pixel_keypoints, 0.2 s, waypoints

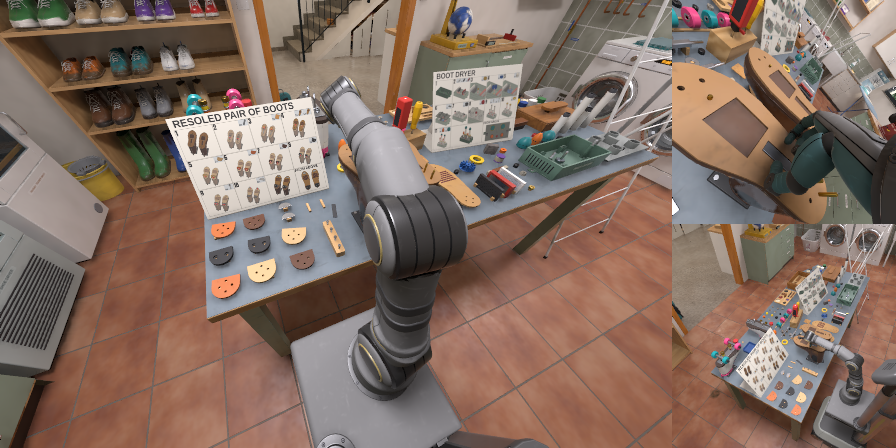R 95 -143 601, -5 66 75, 94 -22 26, 17, tips 14 19 91, 14 60 91, 5 37 62. Base. Head -22 50. Camera 552, 0 -64 -77

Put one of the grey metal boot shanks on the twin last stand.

R542341464528412471543407474t500500500i500499500m500500500 B500500500 E500500
